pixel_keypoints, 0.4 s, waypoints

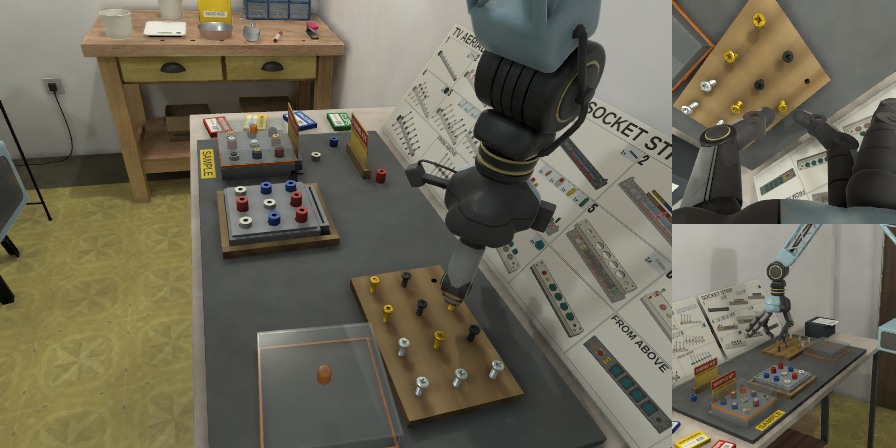R 169 74 567, -5 76 65, 50 -54 68, 23, tips 0 -24 176, 30 122 159, 0 22 178, -30 124 157. Camera 483, 7 -79 -61

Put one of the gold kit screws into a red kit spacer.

R644498525616611525624584518t500500500i500503497m500500500r500500500
